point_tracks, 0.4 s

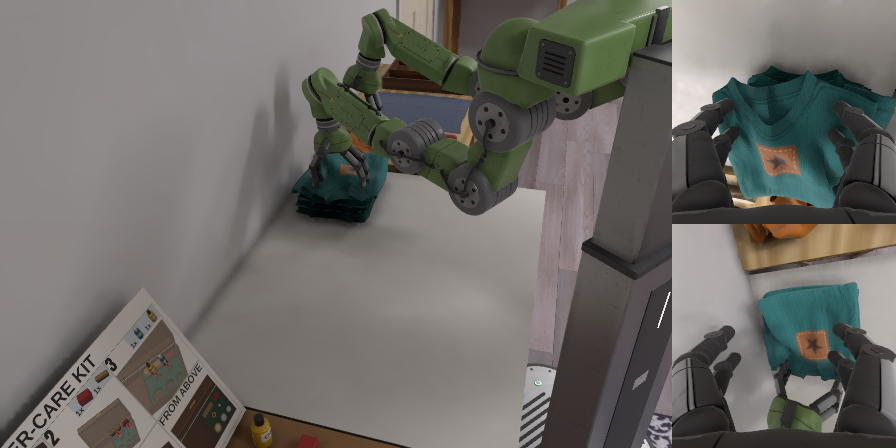R 40 -285 1653, -25 76 60, 88 44 -17, 110, tips 18 -63 147, 18 63 147, -18 62 147, -18 -63 147. L 12 -113 1592, 18 83 53, -94 -2 35, 110, tips 19 63 147, 18 -63 147, -18 -63 147, -18 63 146. Base. Camera 916, -5 -82 -57
0: (362.5, 76.0, 1.580)
1: (328.5, 106.6, 1.664)
2: (371.6, 126.3, 1.641)
3: (0.018, -0.063, 0.147)
4: (0.018, 0.063, 0.147)
5: (-0.018, 0.062, 0.147)
6: (-0.018, -0.063, 0.147)
10: (331.0, 137.2, 1.528)
11: (316.3, 179.4, 1.614)
12: (363.7, 179.0, 1.569)
13: (0.019, 0.063, 0.147)
14: (0.018, -0.063, 0.147)
15: (-0.018, -0.063, 0.147)
16: (-0.018, 0.063, 0.146)
base: (0.000, 0.000, 0.000)

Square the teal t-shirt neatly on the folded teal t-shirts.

0: (362.5, 76.0, 1.580)
1: (328.5, 106.6, 1.664)
2: (371.7, 126.3, 1.641)
5: (-0.018, 0.063, 0.147)
10: (331.2, 140.6, 1.533)
11: (316.7, 182.6, 1.619)
12: (363.8, 182.2, 1.574)
14: (0.018, -0.063, 0.146)
